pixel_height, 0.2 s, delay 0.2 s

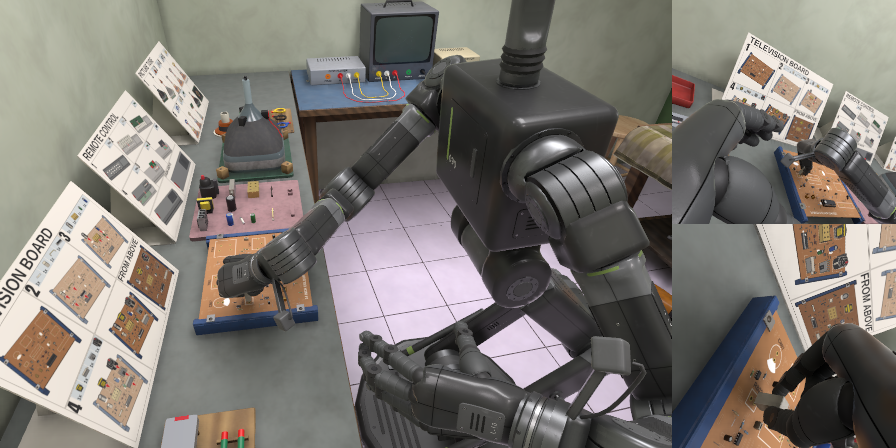R -188 631 618, -3 82 57, -99 4 -12, 1, tips 15 33 125, 16 56 126, 6 43 68, -10 42 60, -21 40 54. L 90 405 323, -23 26 94, 97 7 22, 96, tips 15 12 123, 21 -106 124, 4 -106 125, -13 -107 122, -28 -104 102. Base. Camera 685, 0 60 80, 100 1 0

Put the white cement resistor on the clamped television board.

R246294046500500500499t501507498i501493497m500500501r500500500l500500500 L415335281500500500500t500500500i500500500m500500500 B500500500
